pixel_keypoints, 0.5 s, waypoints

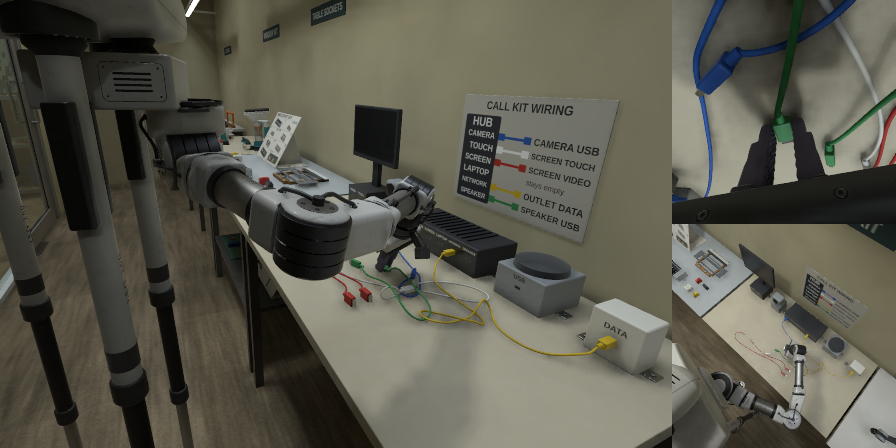R 118 99 933, -20 71 67, -76 32 -57, 18. Base. Camera 425, 2 -94 -34

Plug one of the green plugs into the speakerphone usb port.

R567506514550558499544561509
